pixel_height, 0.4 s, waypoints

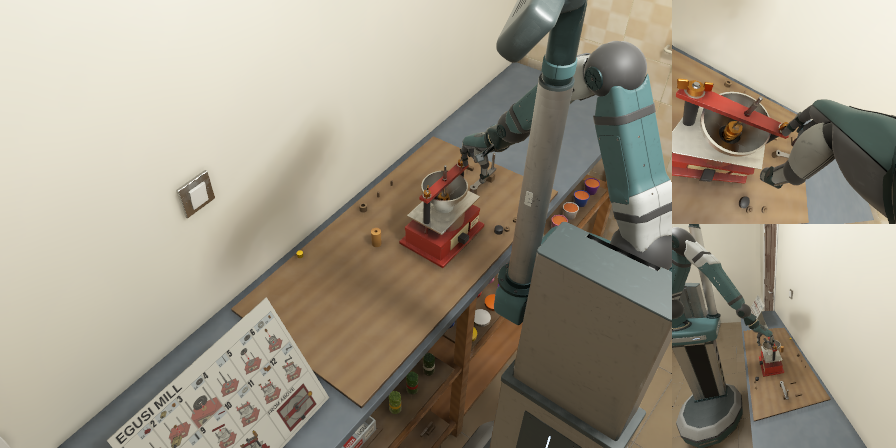R 261 1134 1288, 0 100 0, -43 0 90, 41, tips 16 8 124, 15 85 126, 6 43 74. Base. Camera 1378, -6 71 70, 100 8 0

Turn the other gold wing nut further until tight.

R470169244500499500501t500500500i500500500m500500500 B500500500
